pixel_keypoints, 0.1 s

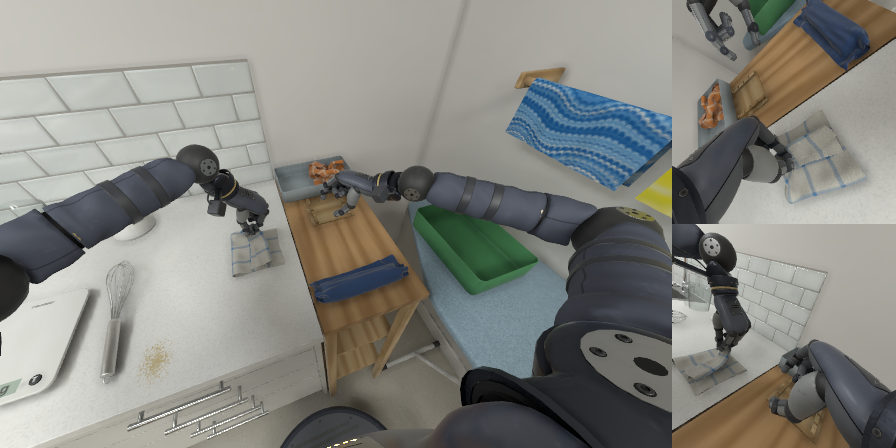R -13 -52 611, -55 55 63, -60 -78 17, 25, tips 15 19 124, 15 75 126, 6 44 74, -10 40 66, -21 39 59. L -225 18 626, -29 69 66, -86 12 -50, 0, tips 15 -39 125, 17 -52 126, 7 -45 63, -10 -43 56, -22 -42 51. Base. Head -20 46. Camera 1442, 0 -70 -72

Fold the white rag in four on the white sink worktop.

R522421500498477501490461499t500500500i500500500l500500500 L418452509412507501419505503t503474488i505524488m500500500r500500500l501501501
